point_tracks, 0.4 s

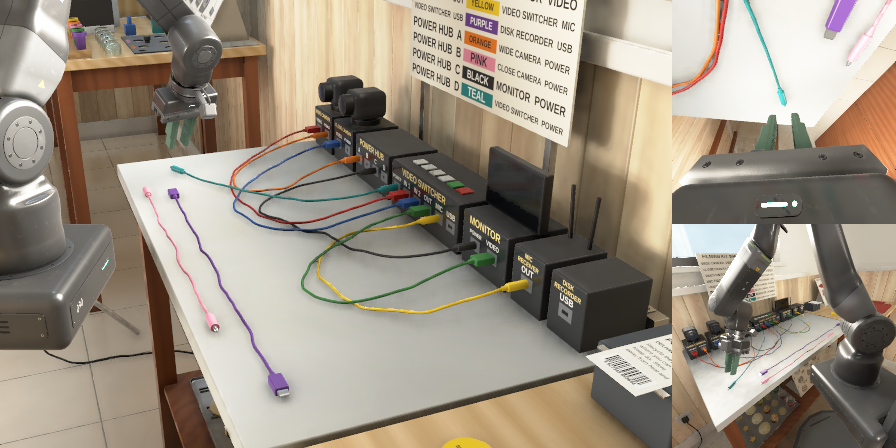R -308 -164 1551, -28 68 68, -78 25 -57, 20. Camera 534, 0 -92 -40
0: (186.2, 90.4, 1.469)
1: (186.1, 137.1, 1.562)
2: (167.6, 141.0, 1.539)

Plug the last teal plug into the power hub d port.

0: (189.1, 103.3, 1.486)
1: (186.1, 149.1, 1.577)
2: (168.7, 153.6, 1.551)
